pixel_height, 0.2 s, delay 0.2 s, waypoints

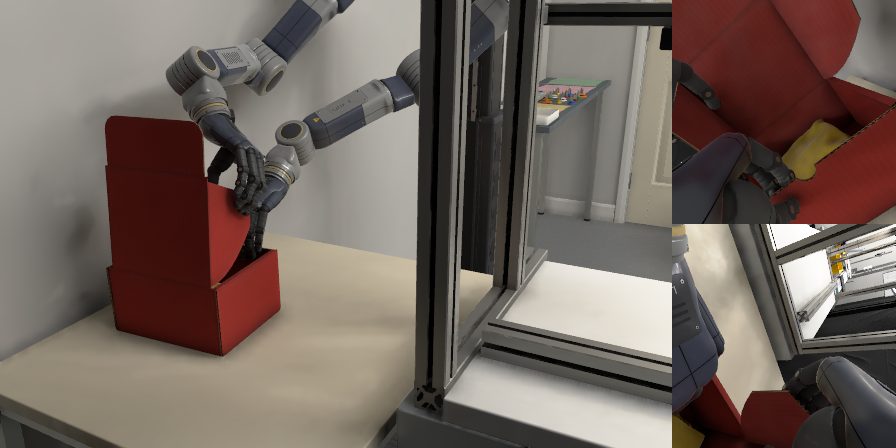R -176 328 1014, -22 84 -49, 94 5 -34, 40, tips 15 19 124, 21 74 125, 4 74 125, -12 75 122, -27 77 109. L -178 447 1111, -15 94 -30, 44 34 83, 0, tips 16 -42 123, 25 -54 124, 4 -55 124, -13 -55 123, -27 -60 109. Base. Camera 549, -1 34 94, 100 3 0

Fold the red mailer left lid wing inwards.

R220200226501489508499t500501500i500499500m500500500r500500500l500500500 L241250101500500500500t498481492i494517492m500502499r500502499l501501500 B500500500
